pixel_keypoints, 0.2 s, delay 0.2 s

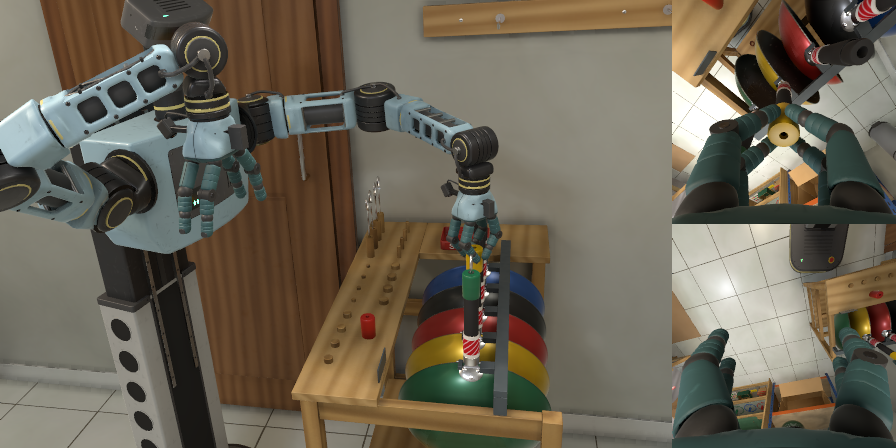R -159 -23 961, 8 91 41, 46 -40 80, 112, tips 19 -66 131, 19 66 131, -19 66 131, -19 -66 131. L 276 56 1346, 8 91 40, 85 -27 44, 3, tips 20 8 129, 19 -11 130, -19 -12 130, -19 11 130. Base. Camera 847, -8 -91 -40

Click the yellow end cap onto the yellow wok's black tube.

R375352500360502500414450500t500500500i500500500m500500500r500500500 L636442495649520502624534488t499522502i500479501m500480501r500520501 B500500500
